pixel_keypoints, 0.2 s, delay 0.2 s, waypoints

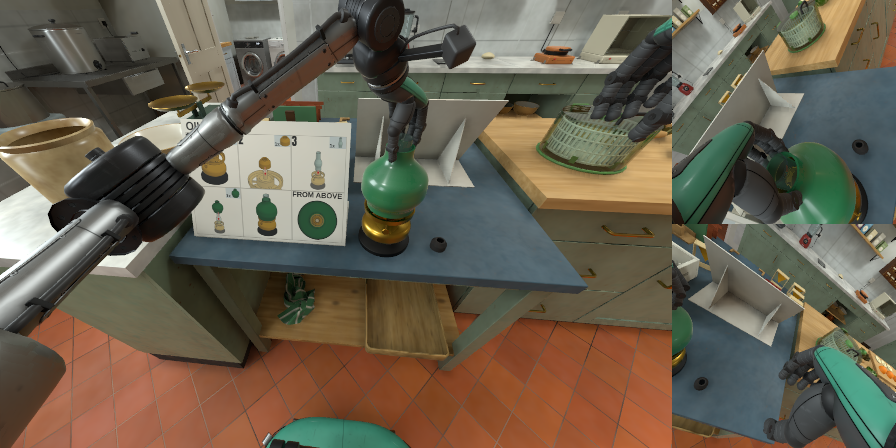R 362 -133 281, 1 71 70, 24 -68 69, 53, tips 15 13 125, 21 80 126, 4 80 126, -12 81 122, -27 83 109. L 127 -144 434, 3 72 70, -69 52 -50, 47, tips 15 -18 124, 20 -79 125, 4 -81 125, -12 -72 122, -27 -75 109. Base. Head 5 37. Camera 458, -1 -72 -70

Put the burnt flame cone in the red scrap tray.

R884135498t500499500i500500500m500500500r500499500l500500500 L575293527556404532569390513t502460486i499526494m501517496r501502500l500500500 B501500500
